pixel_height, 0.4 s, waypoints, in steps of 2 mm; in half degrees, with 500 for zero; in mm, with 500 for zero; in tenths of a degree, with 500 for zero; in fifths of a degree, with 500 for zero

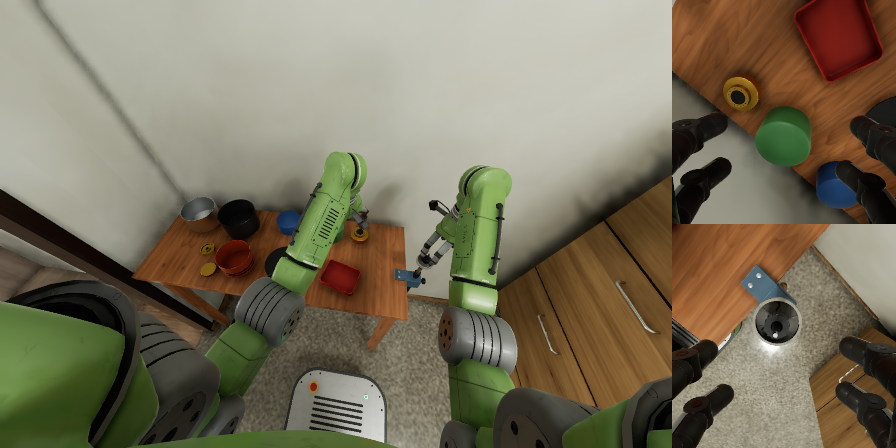R 314 576 361, -1 100 0, 80 1 60, 84, tips 18 -54 147, 18 47 147, -18 47 147, -18 -47 147. L 29 548 436, 4 97 22, -83 16 -53, 85, tips 18 53 147, 18 -47 147, -18 -47 147, -18 47 147. Base. Head 9 52. Camera 1595, 0 78 62, 100 0 0

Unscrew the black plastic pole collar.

R432244509499509500469t500515500i500481500m500481500r500519500 L346220519516588529460t500486500i500517497m500517497r500483497 B500500500 E500500
